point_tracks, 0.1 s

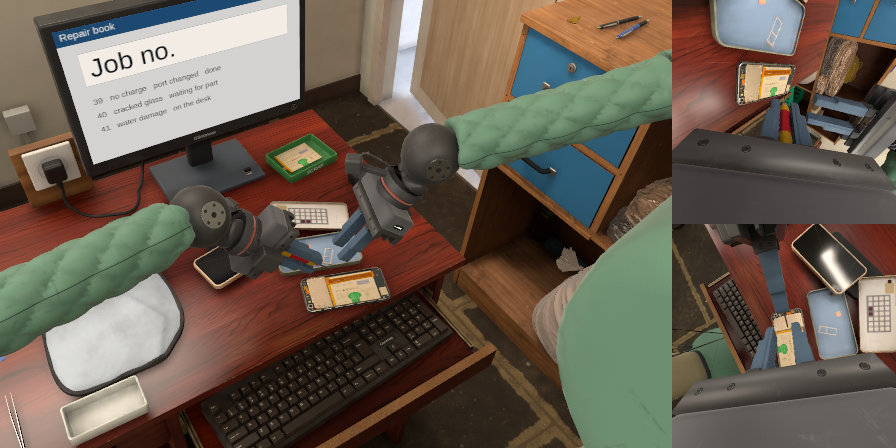R 13 36 961, -60 66 46, -25 -70 67, 22. L -41 60 968, 72 34 60, 64 -64 -41, 13. Base. Camera 824, 4 -70 -71
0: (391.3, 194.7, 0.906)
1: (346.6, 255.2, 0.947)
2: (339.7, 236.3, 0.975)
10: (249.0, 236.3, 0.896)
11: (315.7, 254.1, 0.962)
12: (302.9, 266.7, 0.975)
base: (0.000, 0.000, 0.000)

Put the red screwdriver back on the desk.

0: (389.9, 197.3, 0.910)
1: (345.3, 257.5, 0.950)
2: (338.5, 238.5, 0.978)
10: (247.8, 238.8, 0.898)
11: (313.6, 257.3, 0.964)
12: (306.2, 265.0, 0.972)
